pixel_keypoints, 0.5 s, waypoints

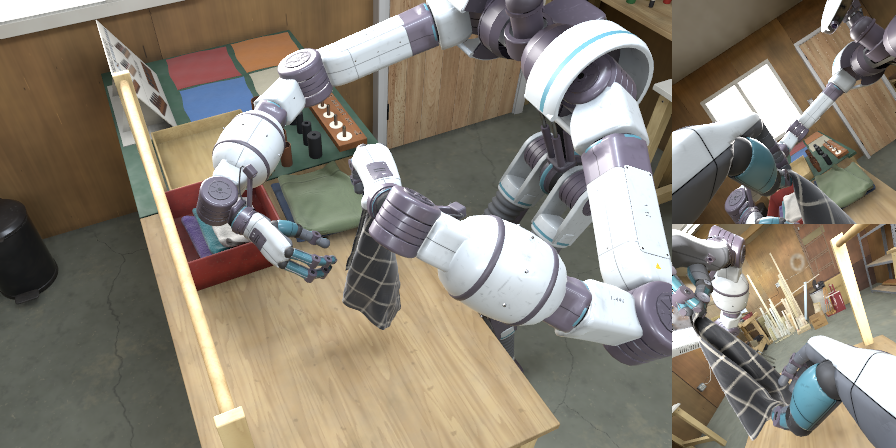R -25 60 1266, 88 19 43, 19 69 -70, 34, tips 21 31 153, 30 85 154, 6 85 154. L 58 -70 1107, -13 22 97, 28 95 -17, 0, tips 20 -48 154, 25 -63 155, 6 -58 153. Base. Camera 1221, -4 -71 -71

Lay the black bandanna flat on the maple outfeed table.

R453534508502534509508565505t500499500i500500500m500500500 L544412500t504471488i503520492m501507496 B500500500
